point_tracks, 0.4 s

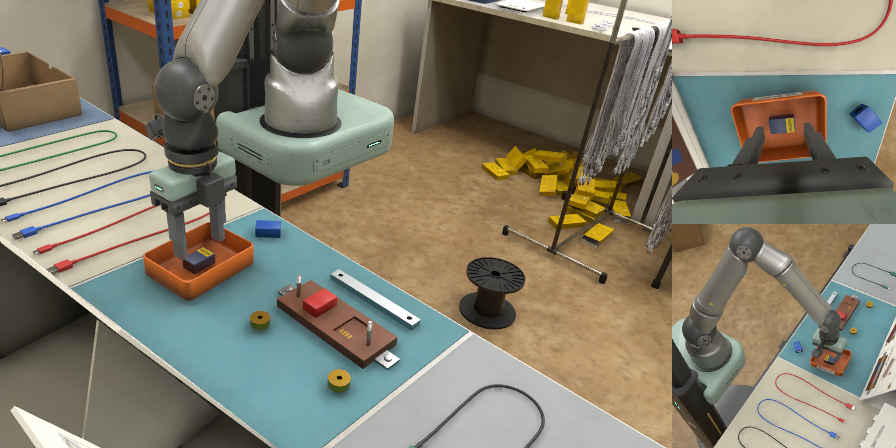R -196 24 878, -4 85 52, 64 -37 67, 56. Base. Camera 1337, 5 -85 -52
0: (192.0, 164.1, 0.816)
1: (176.8, 250.3, 0.853)
2: (218.9, 229.6, 0.904)
base: (0.000, 0.000, 0.000)

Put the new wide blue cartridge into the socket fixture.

0: (231.1, 127.2, 0.844)
1: (209.2, 207.6, 0.891)
2: (258.5, 198.3, 0.922)
